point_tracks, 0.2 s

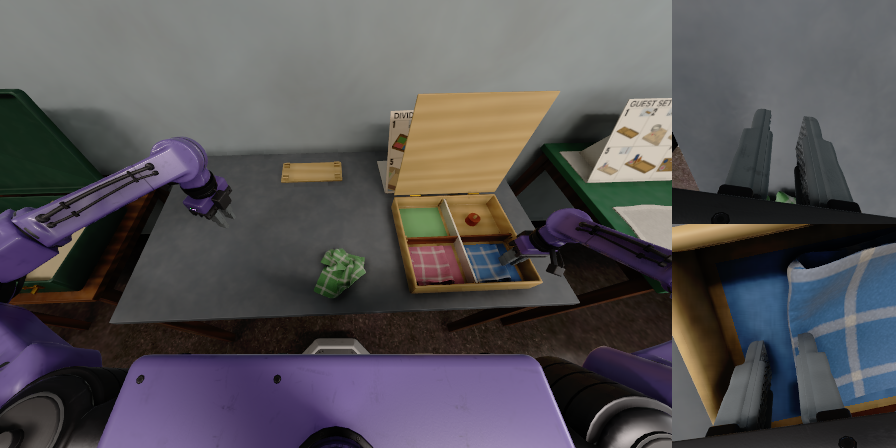R 562 118 731, -9 54 83, -99 -1 -10, 22. L -300 -13 610, 0 54 84, 31 -80 51, 22. Base. Head 0 57. Camera 709, 0 -54 -84
0: (538.6, 241.9, 0.631)
1: (513.2, 259.3, 0.733)
2: (501.3, 259.3, 0.729)
10: (202.9, 188.7, 0.509)
11: (229.2, 212.2, 0.621)
12: (220.6, 224.2, 0.600)
base: (0.000, 0.000, 0.000)
head: (-0.001, 1.001)

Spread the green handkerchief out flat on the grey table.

0: (535.4, 239.3, 0.625)
1: (516.8, 256.5, 0.725)
2: (503.4, 257.4, 0.727)
10: (202.8, 188.6, 0.510)
11: (229.1, 212.1, 0.621)
12: (220.5, 224.1, 0.600)
head: (-0.001, 1.000)
